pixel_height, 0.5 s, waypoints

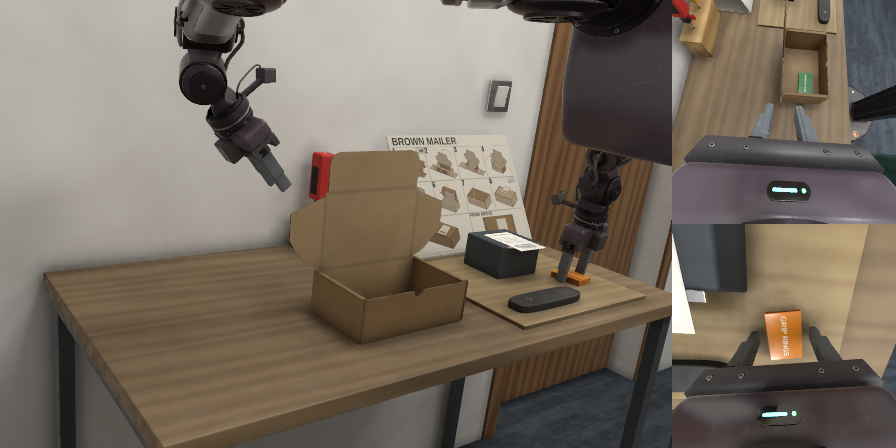R 570 462 1403, -6 99 13, 75 -5 66, 71. L -74 238 1065, 54 76 36, 56 -1 -83, 30. Base. Camera 487, 3 27 96, 100 -10 0

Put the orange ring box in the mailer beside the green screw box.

R570272026500500500456 L276179249
